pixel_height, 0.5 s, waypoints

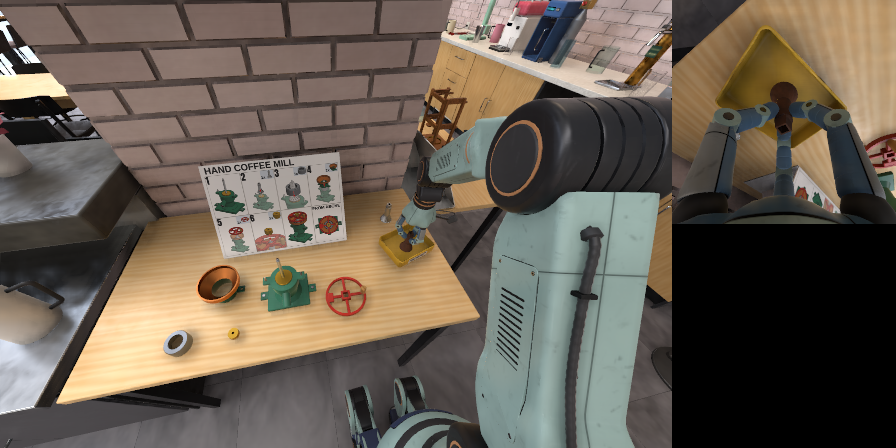R 244 573 463, 0 100 1, -76 0 -65, 15, tips 0 -15 145, 13 8 146, -13 8 145. Base. Camera 638, 0 74 67, 100 0 0

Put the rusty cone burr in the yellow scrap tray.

R411228097500500500523t500488501i510506501m490506501 B500500500
